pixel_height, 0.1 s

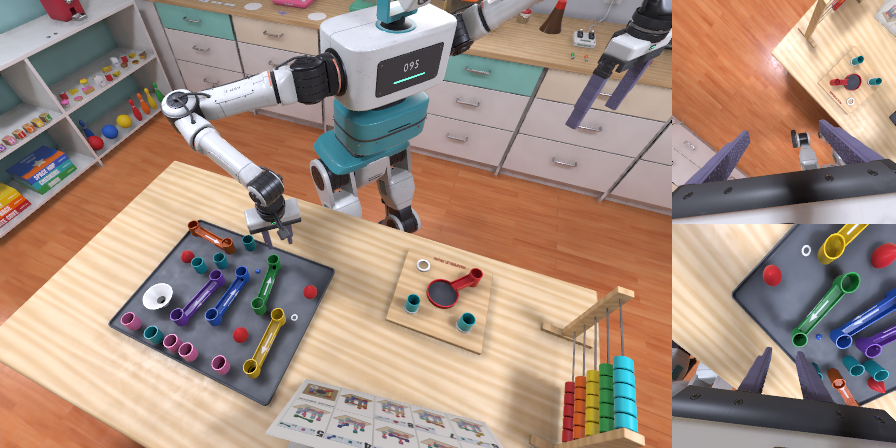R -172 789 566, -5 99 17, -95 1 -31, 44. L 568 460 675, 0 100 0, -86 0 -50, 128. Base. Camera 899, -1 78 62, 100 2 0

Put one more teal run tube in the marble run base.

R262235102507512503500 L593111439500500500500 B500500500
